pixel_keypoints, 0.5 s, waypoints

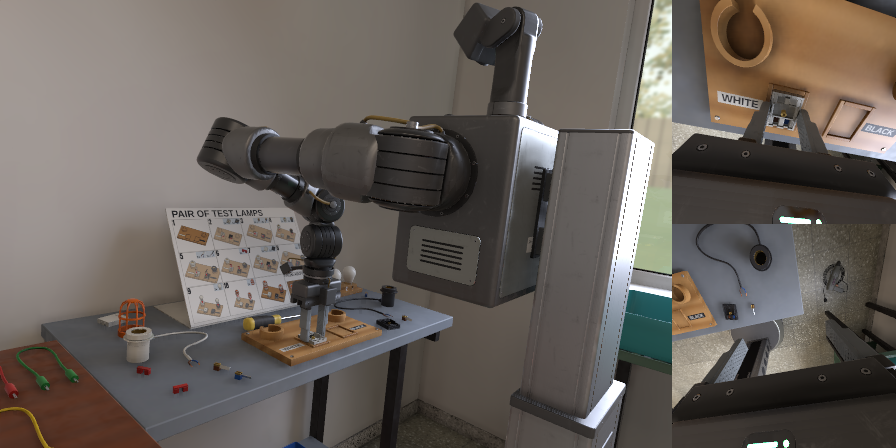R 285 18 1307, -9 99 12, 67 -3 74, 110. L -51 243 1013, -9 99 12, 68 -3 73, 39. Base. Camera 403, 9 -99 -12

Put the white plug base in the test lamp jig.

R602446500 L481584500487657504465666496 B500500500
